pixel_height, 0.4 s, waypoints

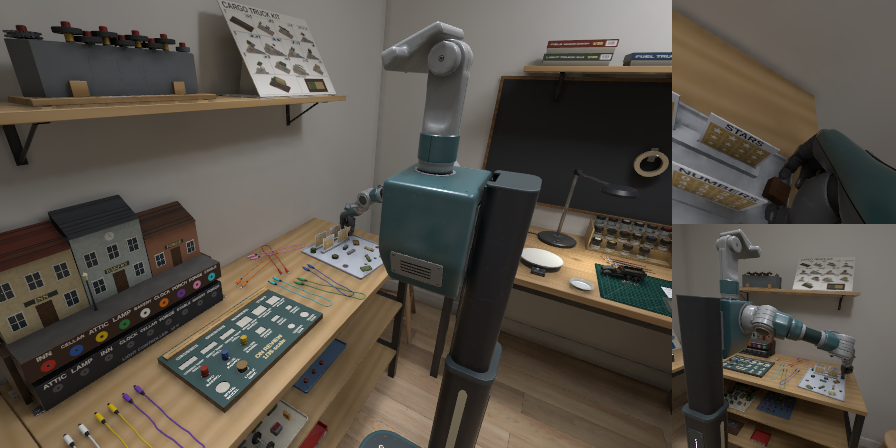R 68 656 1399, 0 100 0, -66 0 75, 17, tips 15 24 125, 15 69 126, 7 43 74, -10 40 66, -21 39 60. Base. Camera 680, 1 40 91, 100 -2 0

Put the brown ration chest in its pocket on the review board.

R346231021501500500490t500507500i500492500m500500500r500500500l500500500 B500500500
